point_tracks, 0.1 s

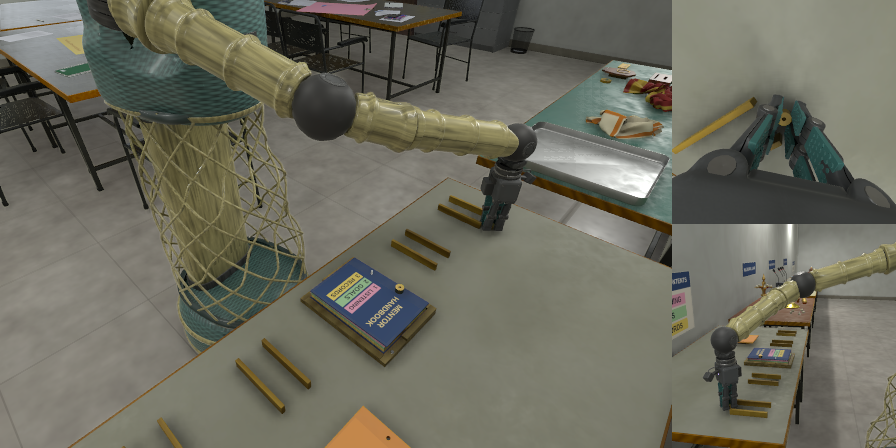R 417 -6 1046, 0 79 61, -2 61 -79, 14. Base. Camera 653, 0 -79 -61
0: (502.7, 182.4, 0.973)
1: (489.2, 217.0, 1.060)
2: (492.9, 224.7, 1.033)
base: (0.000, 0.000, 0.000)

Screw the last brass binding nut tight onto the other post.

0: (503.6, 179.3, 0.967)
1: (490.7, 215.8, 1.048)
2: (492.9, 220.4, 1.032)
